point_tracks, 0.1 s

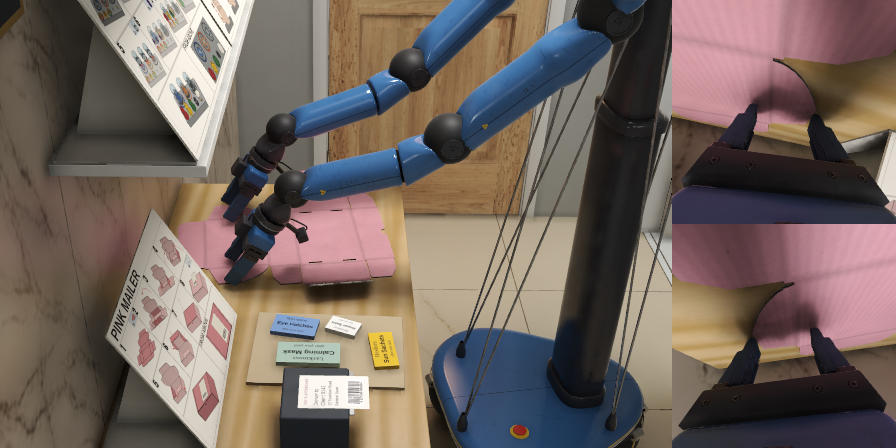R -245 -39 2005, -57 76 32, 17 49 -86, 71. L -214 87 1809, -58 70 42, 10 57 -82, 71. Base. Camera 1061, 1 -85 -53
0: (256.8, 165.3, 1.967)
1: (227.3, 196.7, 2.044)
2: (229.9, 215.5, 1.966)
10: (263.5, 224.6, 1.759)
11: (232.0, 278.6, 1.772)
12: (232.0, 251.9, 1.847)
base: (0.000, 0.000, 0.000)

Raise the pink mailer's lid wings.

0: (256.4, 160.9, 1.954)
1: (226.7, 193.2, 2.030)
2: (229.5, 211.3, 1.953)
10: (263.4, 224.3, 1.763)
11: (231.8, 277.8, 1.778)
12: (232.0, 251.1, 1.851)
base: (0.000, 0.000, -0.001)
